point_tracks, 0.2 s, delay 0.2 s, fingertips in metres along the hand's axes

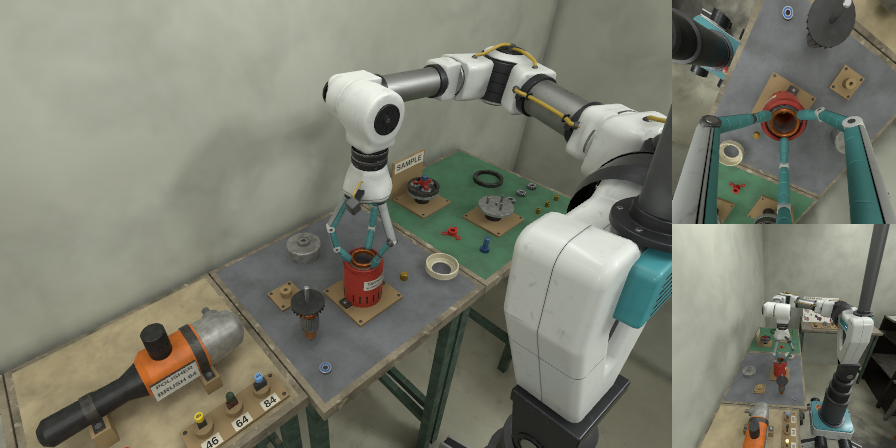R 53 59 812, 0 79 62, -64 -47 60, 45, tips 0 -28 199, 25 15 199, -26 15 200. Camera 662, -2 -79 -61
0: (365.6, 203.0, 0.738)
1: (374.4, 262.7, 0.793)
2: (351.4, 245.2, 0.832)
3 thumb: (0.000, -0.028, 0.199)
4 index: (0.025, 0.015, 0.199)
5 middle: (-0.026, 0.015, 0.200)

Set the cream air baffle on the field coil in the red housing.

0: (366.1, 202.6, 0.738)
1: (377.3, 264.1, 0.788)
2: (349.6, 243.1, 0.835)
3 thumb: (0.000, -0.035, 0.199)
4 index: (0.031, 0.018, 0.199)
5 middle: (-0.030, 0.018, 0.199)
